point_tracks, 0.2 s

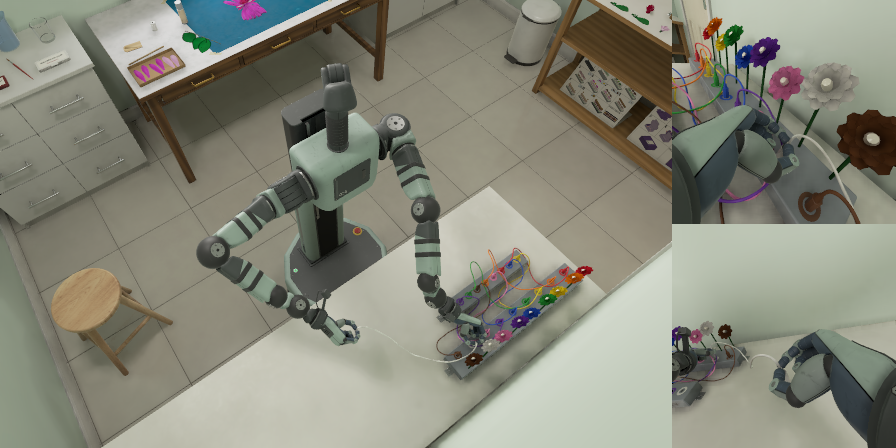R 69 325 1426, 85 5 52, 26 82 -50, 0, tips 14 30 91, 16 44 92, 6 37 56, -8 35 49. L 448 386 1501, 20 98 -1, -96 20 -18, 0, tips 14 -30 90, 16 -44 92, 6 -37 56, -8 -35 49. Base. Camera 1570, -3 -50 -86
0: (323.4, 333.3, 1.364)
1: (356.8, 327.2, 1.431)
2: (358.6, 333.4, 1.421)
3: (0.014, 0.030, 0.091)
4: (0.016, 0.044, 0.092)
5: (0.006, 0.037, 0.056)
6: (-0.008, 0.035, 0.049)
10: (467.7, 307.1, 1.502)
11: (472.5, 344.7, 1.500)
12: (478.2, 343.2, 1.503)
13: (0.014, -0.030, 0.090)
14: (0.016, -0.044, 0.092)
15: (0.006, -0.037, 0.056)
16: (-0.008, -0.035, 0.049)
base: (0.000, 0.000, 0.000)

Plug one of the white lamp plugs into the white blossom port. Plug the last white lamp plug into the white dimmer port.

0: (323.4, 333.4, 1.364)
1: (356.8, 327.3, 1.431)
2: (358.6, 333.5, 1.421)
3: (0.015, 0.034, 0.089)
4: (0.016, 0.040, 0.090)
6: (-0.008, 0.036, 0.049)
10: (467.3, 306.2, 1.505)
11: (472.0, 343.8, 1.502)
12: (477.7, 342.3, 1.506)
13: (0.015, -0.034, 0.089)
14: (0.017, -0.041, 0.091)
15: (0.006, -0.038, 0.056)
